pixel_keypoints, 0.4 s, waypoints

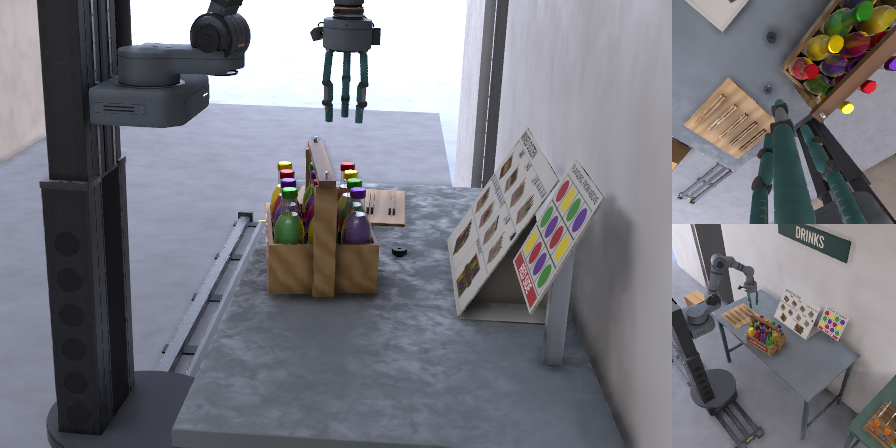R 18 -232 1956, -4 95 31, -4 31 -95, 56. Base. Camera 660, 3 -95 -31

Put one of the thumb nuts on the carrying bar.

R512358533508431532511445533
